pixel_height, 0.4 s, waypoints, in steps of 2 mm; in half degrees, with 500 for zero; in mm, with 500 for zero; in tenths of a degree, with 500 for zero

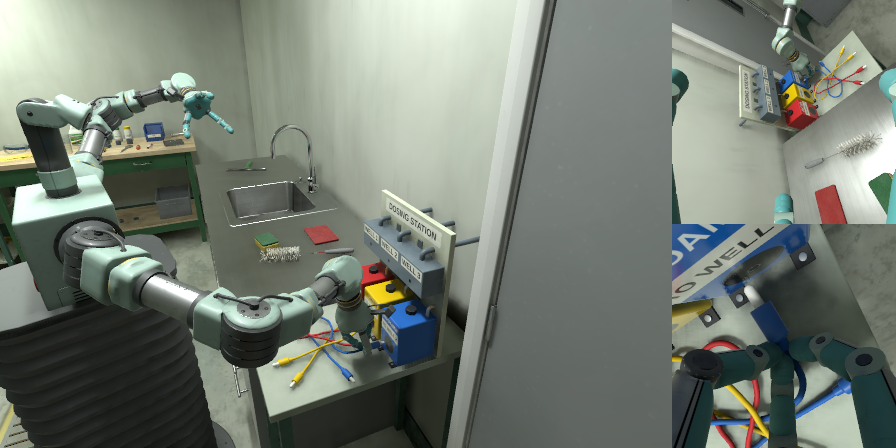R 54 684 731, 21 97 9, -62 20 -76, 2, tips 0 -10 144, 14 5 145, -2 -1 145. L -402 188 1199, 57 38 -73, -81 43 -40, 142, tips 0 82 147, 71 -41 147, -71 -41 147. Base. Camera 1580, -1 42 91, 100 2 0

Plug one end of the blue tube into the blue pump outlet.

R362346448499500501505t500513492i479490487m521489483 L209120696500500500500 B500500500
